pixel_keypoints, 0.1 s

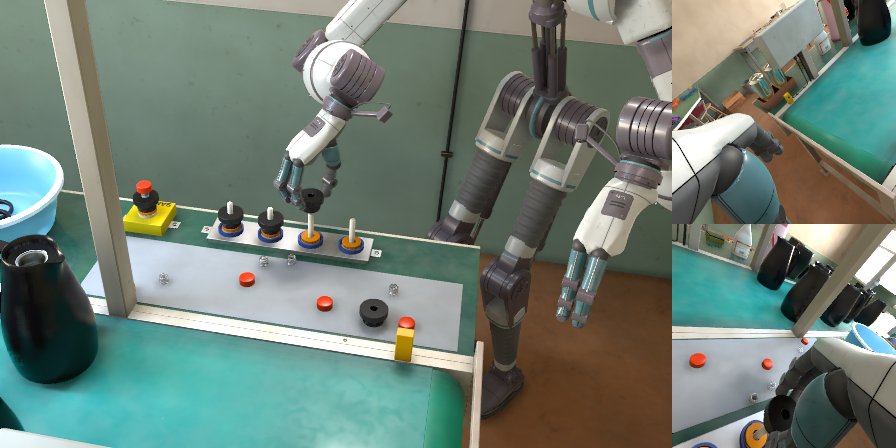R -50 -61 1527, -2 81 59, -85 30 -44, 45, tips 21 25 153, 34 90 155, 9 92 155. L 374 92 1139, -2 80 60, 51 -50 70, 119, tips 21 14 152, 30 -130 154, 6 -130 154. Base. Camera 992, 3 -80 -59

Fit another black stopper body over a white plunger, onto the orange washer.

R475379503485451501465461506t501513498i499492499m500493498 L763495499757554500732630500m500500500 B500500500
